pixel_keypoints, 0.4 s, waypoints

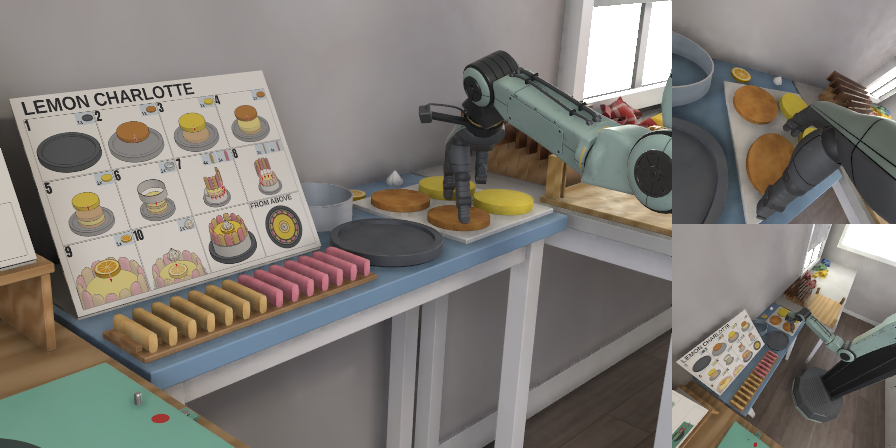R 211 -38 1509, -2 95 32, 1 -32 95, 115, tips 19 -13 147, 30 125 149, 8 126 150, -14 49 80. Base. Camera 486, 2 -95 -32

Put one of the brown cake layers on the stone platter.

R626371502626490504617457500t500504501i500493501m500495500r500500501 B500500500
